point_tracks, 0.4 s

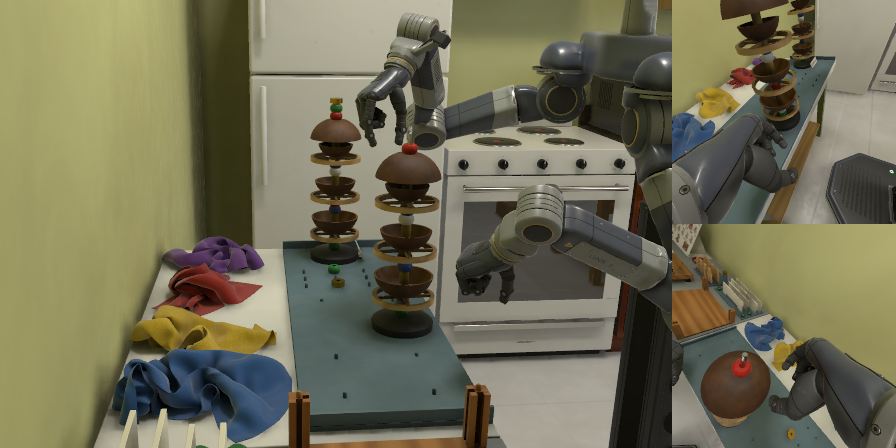R 94 -160 1379, 10 99 6, -85 11 -52, 28, tips 15 17 124, 15 76 125, 6 44 74, -10 40 66, -21 39 60. L 263 117 1249, 25 78 58, 79 19 -59, 19, tips 15 -23 125, 16 -71 125, 6 -43 74, -10 -40 66, -22 -39 60. Base. Camera 601, 1 -96 -28
0: (378.6, 74.0, 1.373)
1: (394.9, 137.3, 1.392)
2: (374.3, 138.6, 1.367)
3: (0.015, 0.017, 0.124)
4: (0.015, 0.076, 0.125)
5: (0.006, 0.044, 0.074)
6: (-0.010, 0.040, 0.066)
7: (-0.021, 0.039, 0.060)
10: (479.8, 237.9, 1.180)
11: (499.8, 294.6, 1.238)
12: (478.8, 289.0, 1.261)
13: (0.015, -0.023, 0.125)
14: (0.016, -0.071, 0.125)
15: (0.006, -0.043, 0.074)
16: (-0.010, -0.040, 0.066)
17: (-0.022, -0.039, 0.060)
base: (0.000, 0.000, 0.000)

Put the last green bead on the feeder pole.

0: (371.2, 91.3, 1.422)
1: (385.3, 152.8, 1.426)
2: (362.0, 153.1, 1.414)
6: (-0.010, 0.040, 0.065)
10: (479.8, 238.0, 1.180)
11: (499.7, 294.7, 1.238)
12: (478.8, 289.1, 1.261)
14: (0.015, -0.071, 0.125)
17: (-0.021, -0.039, 0.060)
